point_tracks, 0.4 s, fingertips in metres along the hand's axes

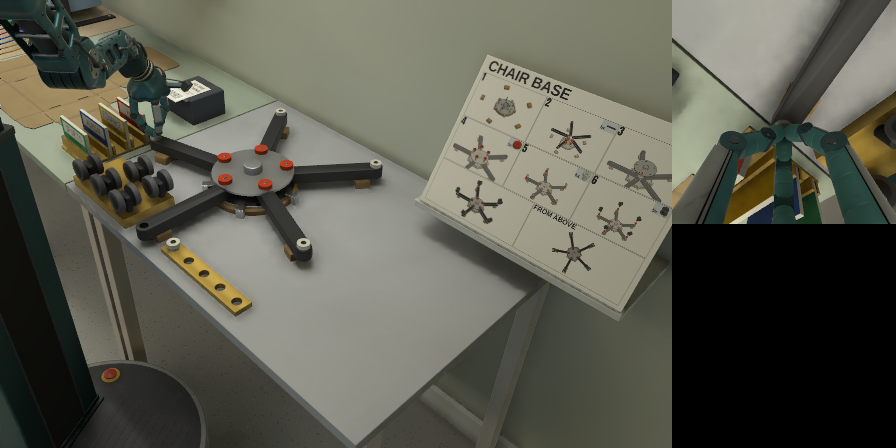R -445 -232 1554, -3 79 61, -49 52 -70, 2, tips 0 -8 152, 8 5 152, -8 5 152. Base. Camera 1640, 4 -79 -61
0: (146.8, 83.6, 1.481)
1: (157.2, 126.8, 1.562)
2: (151.1, 130.5, 1.546)
3 thumb: (0.000, -0.008, 0.152)
4 index: (0.008, 0.005, 0.152)
5 middle: (-0.008, 0.005, 0.152)
base: (0.000, 0.000, 0.000)

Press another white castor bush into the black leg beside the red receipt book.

0: (147.6, 90.2, 1.487)
1: (157.8, 133.2, 1.568)
2: (151.1, 137.2, 1.551)
3 thumb: (0.000, -0.010, 0.153)
4 index: (0.009, 0.005, 0.152)
5 middle: (-0.009, 0.005, 0.152)
